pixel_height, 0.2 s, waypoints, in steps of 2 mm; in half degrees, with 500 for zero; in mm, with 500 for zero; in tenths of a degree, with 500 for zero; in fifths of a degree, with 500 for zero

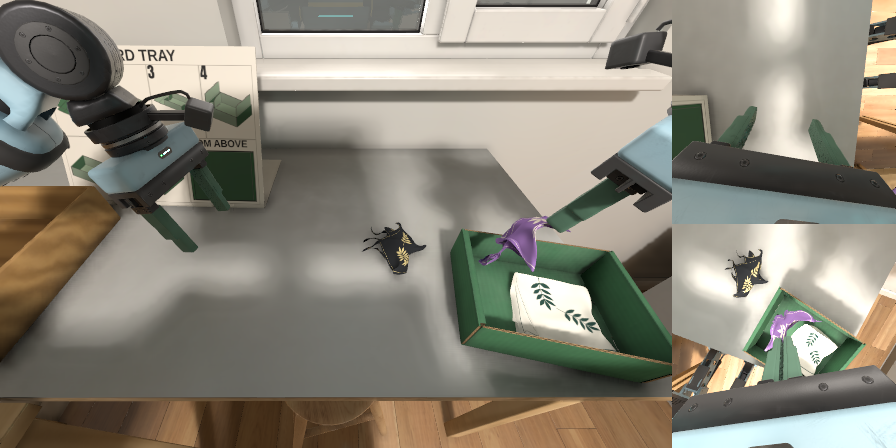R 258 200 204, -15 97 20, 84 2 54, 2. L -188 258 256, 26 96 -7, -23 -1 -97, 73. Base. Head 0 46. Camera 1152, 0 72 70, 100 0 0

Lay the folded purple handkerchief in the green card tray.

R555228467500500500498 L203221447 B500500500
